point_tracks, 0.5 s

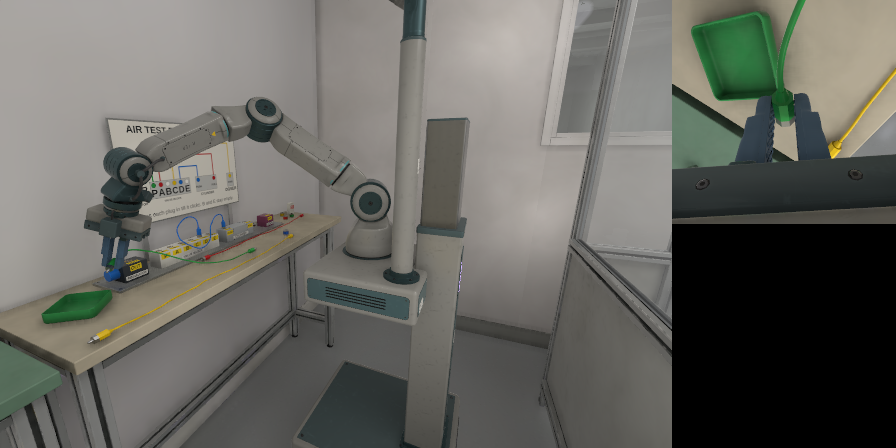R -507 85 689, -32 92 23, 94 27 20, 15. Base. Camera 376, -1 -97 -25
0: (120.3, 211.6, 0.661)
1: (103.7, 258.6, 0.685)
2: (120.4, 262.5, 0.692)
base: (0.000, 0.000, 0.000)

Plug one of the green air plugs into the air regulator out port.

0: (132.3, 205.4, 0.683)
1: (116.8, 245.6, 0.723)
2: (126.7, 247.3, 0.733)
